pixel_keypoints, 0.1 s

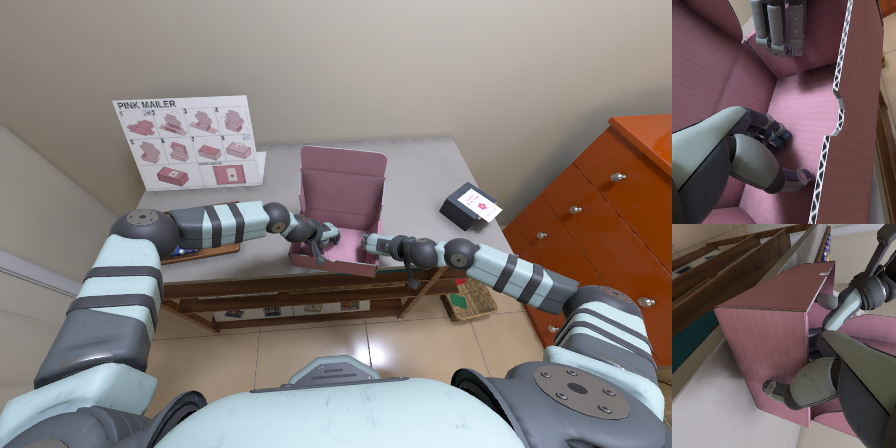R 118 65 744, 9 -1 100, -99 -14 9, 16, tips 14 27 104, 18 57 106, 4 55 105, -10 60 102. L -23 70 773, -3 59 80, -72 55 -43, 40, tips 12 -13 105, 18 -66 105, 3 -66 105, -11 -66 102. Base. Head -4 56. Camera 1497, 0 -56 -83

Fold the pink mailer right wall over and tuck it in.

R541535494542530496535528494t501525488i499480493m500492498r500498499 L491504518482548509498529517t500500500i501494500m500503501r500499500 B500500500
